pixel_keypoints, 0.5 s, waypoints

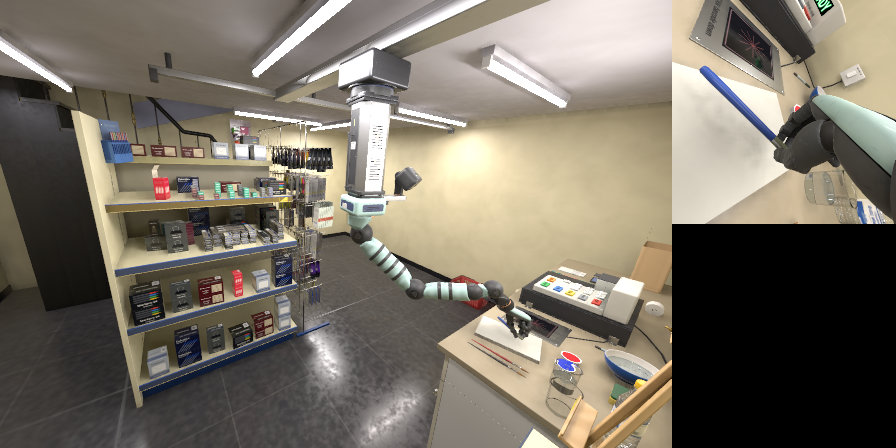R 803 489 1060, 2 100 -3, 100 -2 3, 6, tips 15 39 123, 22 60 125, 5 59 124, -12 43 56, -28 40 51. Base. Camera 776, 5 -96 -26

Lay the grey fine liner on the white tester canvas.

R677631506677672505680672505t502518493i499490497m500490496r500500500l500500500
